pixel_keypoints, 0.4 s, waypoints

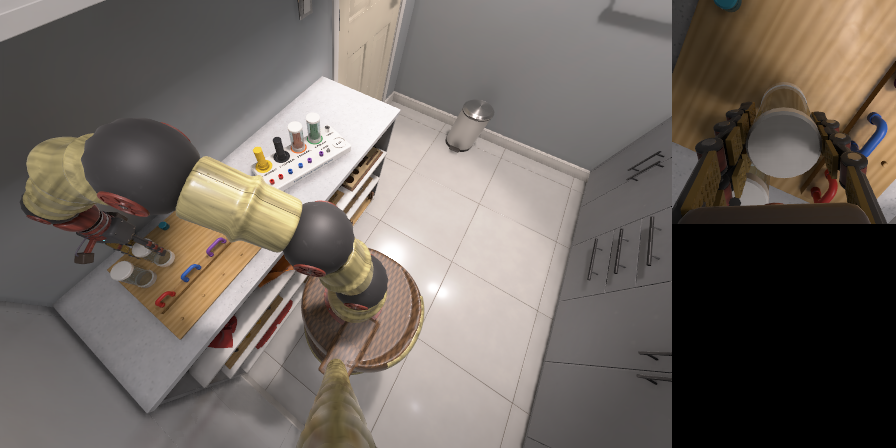R -580 84 726, 0 45 89, 100 4 -2, 54. Base. Camera 794, 1 -45 -89

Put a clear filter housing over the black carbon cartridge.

R279513486301537488322537488 B500499500
